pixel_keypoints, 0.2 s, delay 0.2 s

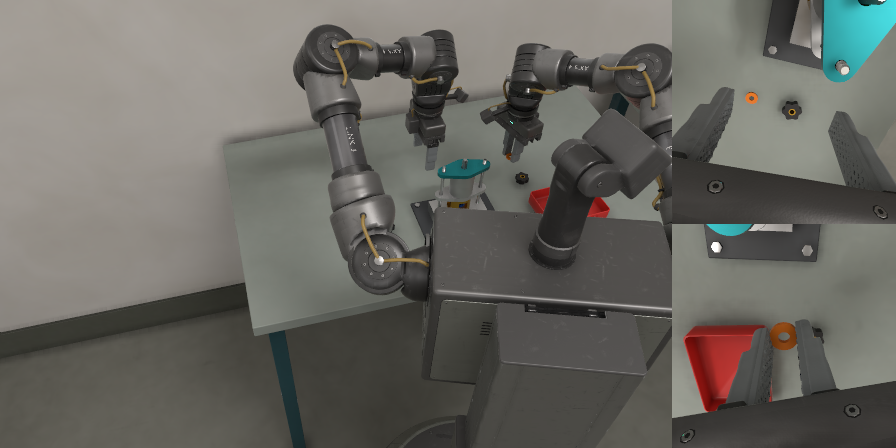R 422 -170 1493, 4 67 74, -47 -64 60, 20. L 204 -165 1436, 4 67 75, 23 72 -65, 76. Base. Camera 1172, -4 -67 -74

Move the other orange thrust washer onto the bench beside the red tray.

R705351558699412557691401553 L631327483633411483618371484
